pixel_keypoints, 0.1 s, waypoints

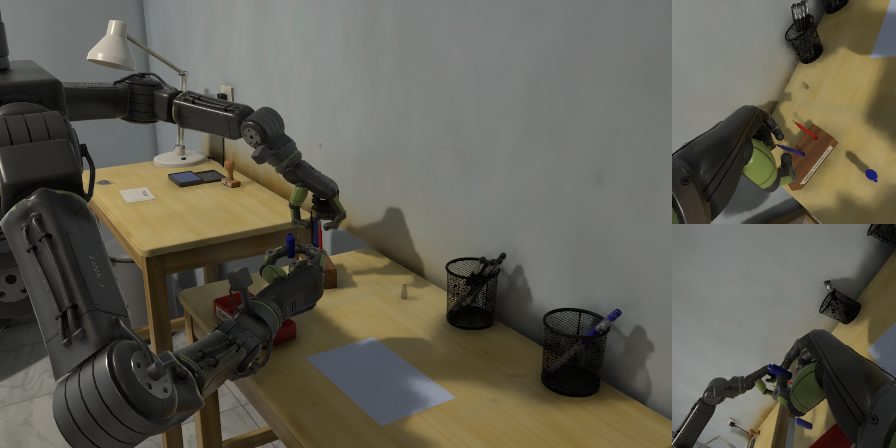R -68 37 1122, -16 -57 80, 99 -8 14, 2, tips 18 33 107, 19 55 108, 6 45 63, -10 43 56, -22 42 51. L -35 14 1380, 0 94 33, -99 -4 12, 12, tips 17 -28 106, 17 -66 108, 6 -44 74, -10 -40 66, -22 -39 60. Base. Camera 564, -2 -94 -33

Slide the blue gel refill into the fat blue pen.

R465607499450534500461533500t500508496i501491494m500500500r500500500l500500500 L480418500474508500487509500t500498500i500503500m500500500r500500499l500500500
